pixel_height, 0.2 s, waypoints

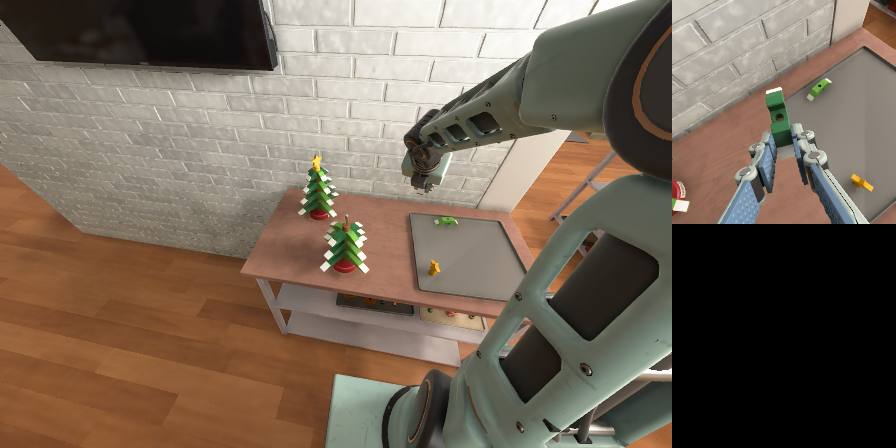R 260 393 553, 32 77 54, 86 -1 -51, 20. Base. Camera 687, 0 71 71, 100 0 0

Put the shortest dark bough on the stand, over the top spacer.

R406183303500507500481 B500500500
